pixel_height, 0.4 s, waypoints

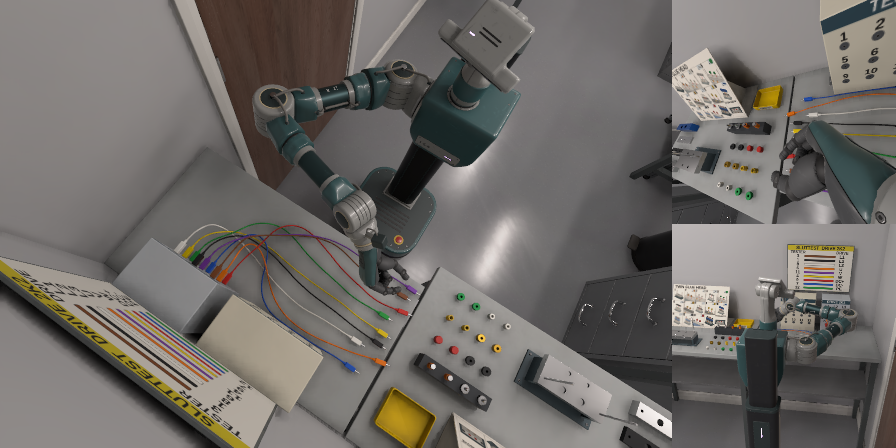R 207 827 111, 85 47 -23, -45 44 -78, 9, tips 16 30 124, 16 64 125, 6 43 74, -10 40 66, -21 39 60. Base. Camera 1003, 6 95 29, 100 -6 0

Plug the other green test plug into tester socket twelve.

R388298156481493555499t500500500i499499501m500500500r500500499l500500500 B500500500
